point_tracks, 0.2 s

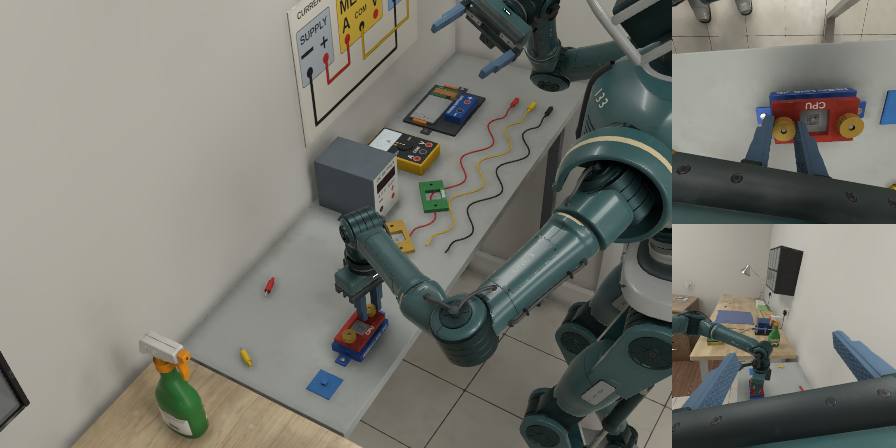R 219 -306 1430, -74 54 -39, -65 -71 26, 110. L 62 159 1550, 9 73 67, -75 49 -43, 25. Base. Camera 1214, -9 -73 -67
0: (506.7, 16.7, 1.477)
1: (487.1, 72.0, 1.413)
2: (435.4, 22.9, 1.447)
10: (363.9, 262.8, 1.469)
11: (359.3, 313.8, 1.540)
12: (376.8, 301.1, 1.560)
base: (0.000, 0.000, 0.000)

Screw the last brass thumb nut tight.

10: (363.9, 262.4, 1.470)
11: (361.4, 311.7, 1.544)
12: (374.8, 302.3, 1.558)
